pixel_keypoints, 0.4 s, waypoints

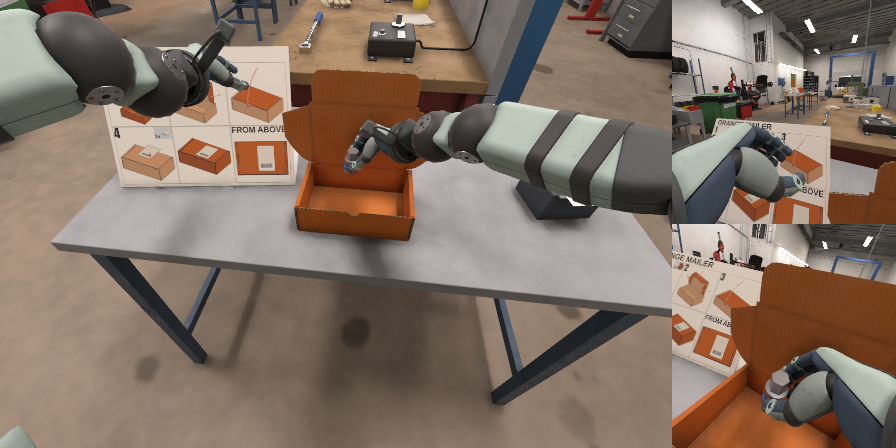R 33 -125 604, -60 45 66, 6 -80 60, 23, tips 12 20 105, 17 55 105, 4 55 105, -10 50 102. L -163 -239 508, 50 -6 86, 63 71 -32, 27, tips 13 -22 104, 18 -60 105, 3 -63 105, -10 -64 102. Base. Camera 495, 0 -68 -73

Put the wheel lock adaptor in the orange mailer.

R552338521509408524509395508t502519495i500487496m500495498r500500500 L355187515421277519409242520t500507501i500497501m500499500r500500500 B500500500
